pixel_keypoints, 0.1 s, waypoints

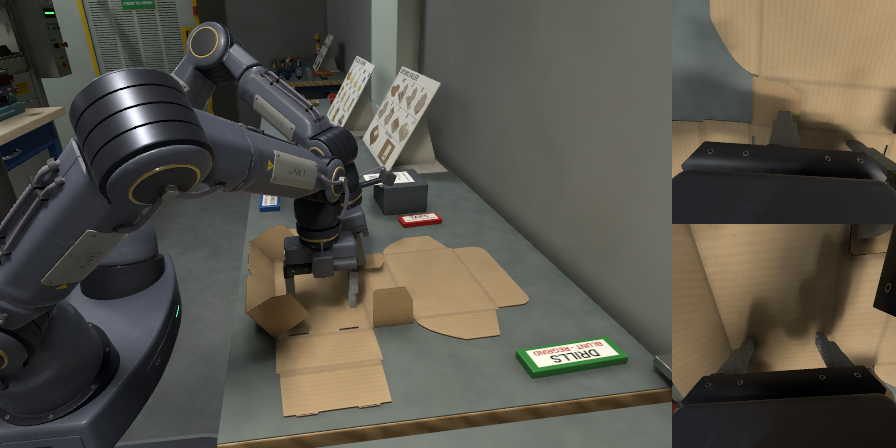R -22 133 756, 3 90 43, 99 -9 12, 90. L 46 66 867, 23 86 45, 14 42 -89, 0. Base. Camera 462, -3 -90 -43

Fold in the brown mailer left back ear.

R483533507453630507519619507 L510469501523556498521546504 B500500500
